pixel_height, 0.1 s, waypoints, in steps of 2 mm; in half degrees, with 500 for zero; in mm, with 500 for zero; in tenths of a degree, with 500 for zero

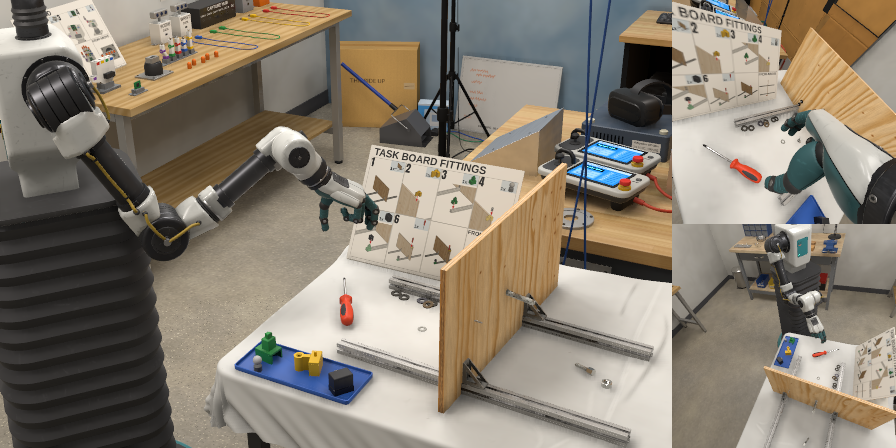R -7 864 1779, -2 99 17, 99 0 12, 77, tips 15 3 124, 24 94 125, 6 96 125, -10 40 66, -21 39 60. Base. Camera 1853, -1 44 90, 100 3 0

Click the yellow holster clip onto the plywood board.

R338242482501499500491t500504500i500495500m500495500r500500501l500500500 B500500500
